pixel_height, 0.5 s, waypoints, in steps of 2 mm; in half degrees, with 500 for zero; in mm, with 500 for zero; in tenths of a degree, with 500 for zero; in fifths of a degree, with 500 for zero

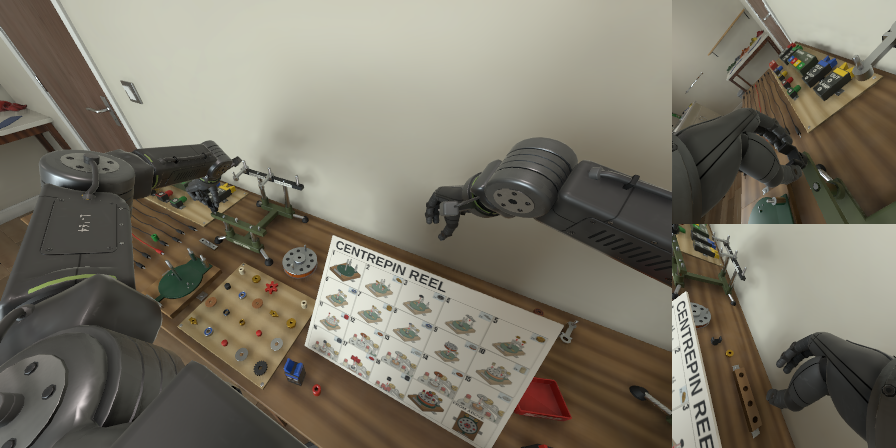R 195 332 344, -1 100 3, -11 -3 99, 30, tips 13 18 104, 20 61 105, 5 61 105, -8 34 55, -18 32 50. L -390 485 615, -1 100 -1, 90 0 -43, 27, tips 13 -18 105, 20 -58 105, 5 -57 106, -8 -36 47, -18 -35 43. Base. Head 30 43. Camera 1475, 0 69 73, 100 0 0

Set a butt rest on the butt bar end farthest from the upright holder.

R437226572500501500501t499501500m500500500r500500500l500500500 L212204490501500500486t501484496i498508498m500509497r500501501l500500500 B500500500 E499500
